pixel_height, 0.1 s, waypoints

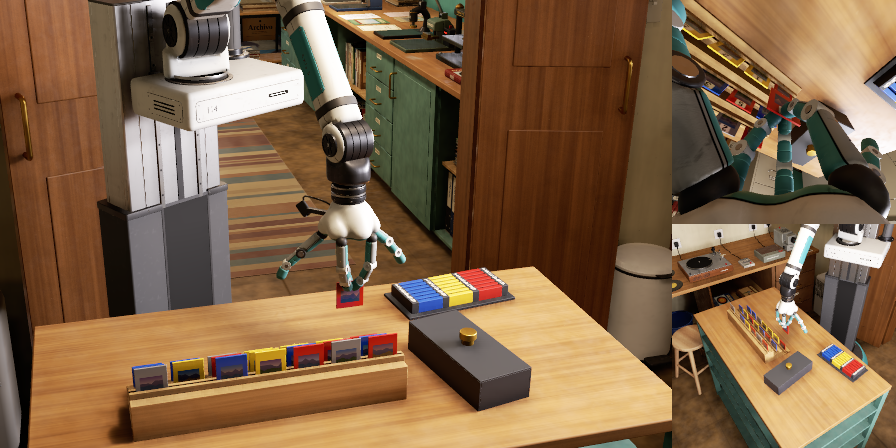R 25 706 1468, 2 100 -6, 100 -2 2, 148, tips 0 -119 127, 7 -2 145, 69 95 129, -5 8 147, -9 -4 146. Base. Camera 858, 0 38 93, 100 0 0

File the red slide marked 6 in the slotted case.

R375271152499499498485t500501501i494502496m500500500r502493496l505503496 B501500501
